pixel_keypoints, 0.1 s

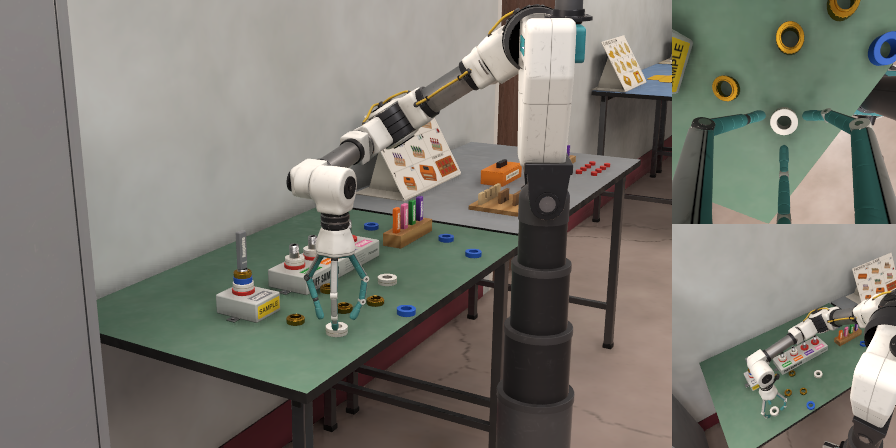R 1 200 1969, 1 96 29, 83 15 -53, 64, tips 0 -39 200, 33 19 199, -33 19 199. Base. Camera 795, -2 -96 -29

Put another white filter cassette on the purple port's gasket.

R499564502484637501515648503t500505500i496498500m504498500 B500500500
